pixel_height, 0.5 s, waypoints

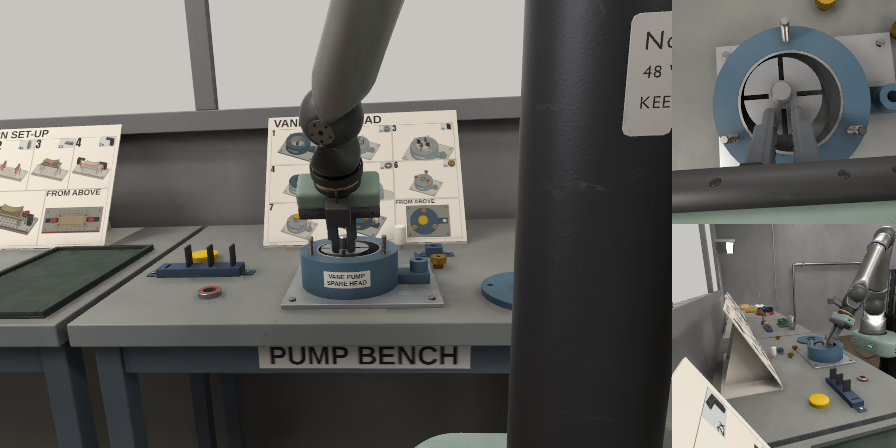R 3 193 712, 4 85 53, 100 0 -7, 13. Camera 272, -1 22 97, 100 4 0

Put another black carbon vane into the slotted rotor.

R336225103
